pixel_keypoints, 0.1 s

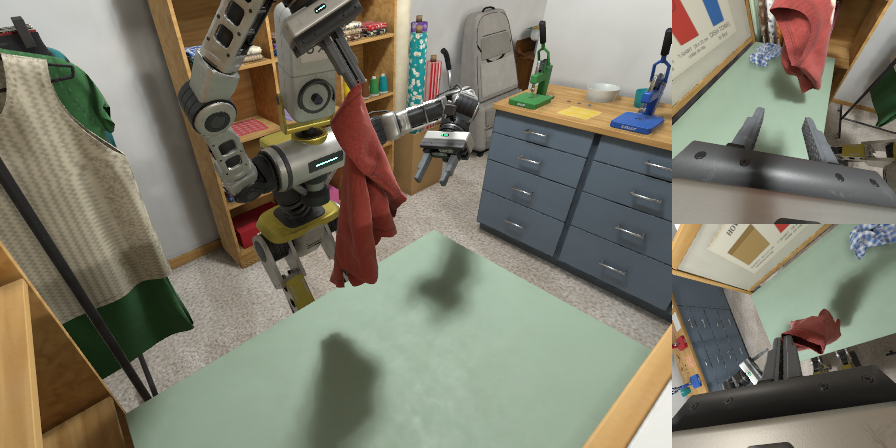R 29 -226 584, 54 79 31, -81 58 -8, 2. L 222 -107 873, -45 85 -26, -74 -19 65, 54. Base. Camera 1523, -7 -82 -57

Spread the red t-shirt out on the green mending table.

R476172497522280500514288497 L613374506580429499608435501
